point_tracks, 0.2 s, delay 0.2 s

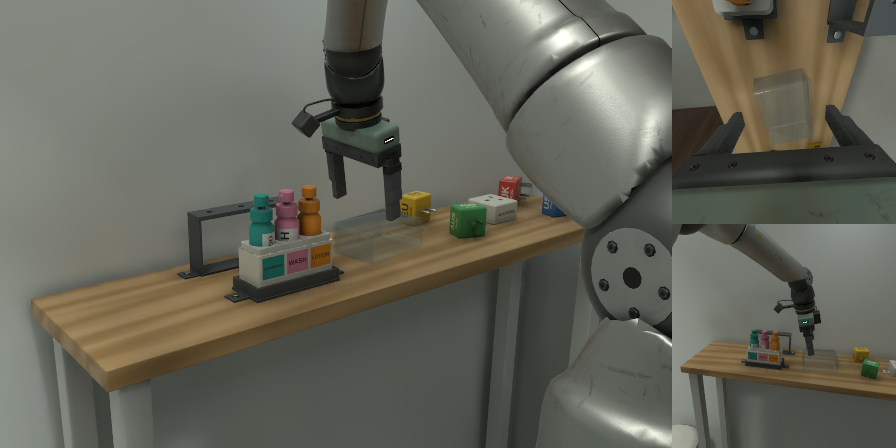R 42 -35 1042, 9 87 49, -67 -31 68, 100. Camera 343, 1 -96 -28
0: (357.7, 120.4, 0.984)
1: (394.6, 210.7, 1.002)
2: (336.3, 187.1, 1.083)

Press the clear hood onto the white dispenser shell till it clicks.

0: (354.0, 131.0, 1.003)
1: (399.1, 215.4, 1.019)
2: (336.3, 200.2, 1.097)
